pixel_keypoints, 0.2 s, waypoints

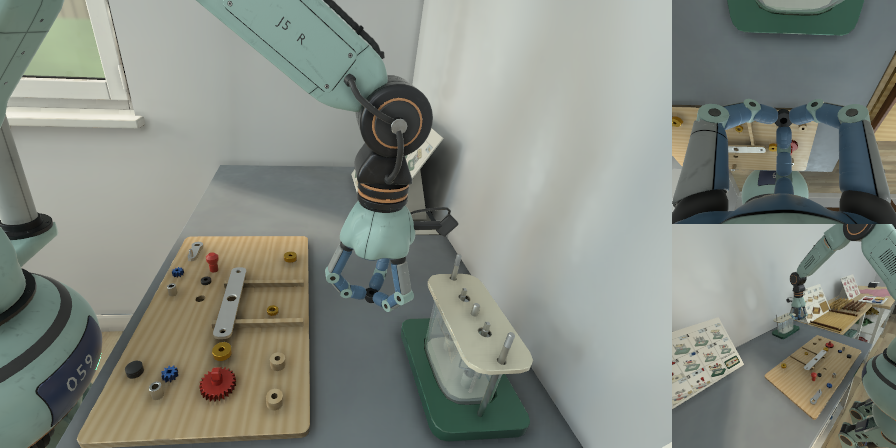R 49 103 503, -4 87 50, -40 44 -80, 15, tips 0 -16 132, 13 8 131, -13 8 131. Base. Camera 492, 4 -87 -49

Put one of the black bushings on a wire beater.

R584490464573598456570612479t500510493i487492490m514492489
